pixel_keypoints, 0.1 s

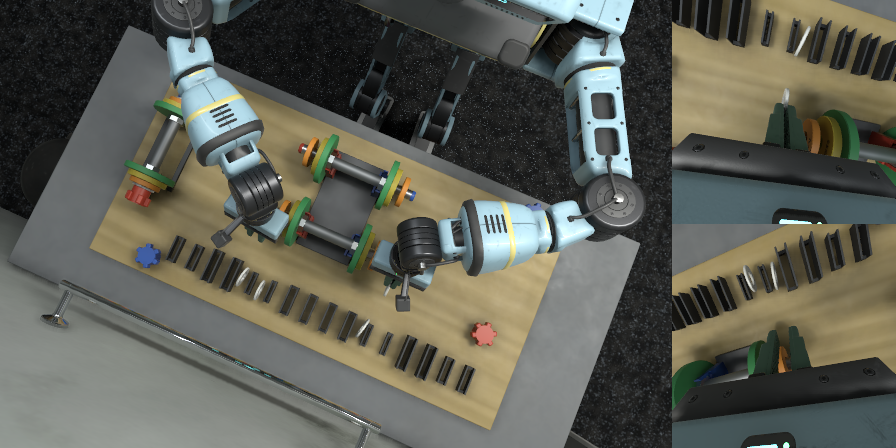R -159 18 1028, -13 36 92, -87 -49 7, 15. L 113 117 1042, -12 41 91, -92 -40 5, 4. Base. Camera 1160, -1 -12 -99

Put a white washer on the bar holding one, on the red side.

R410516518418551516404539516 L571529502553559501560565502 B500500500
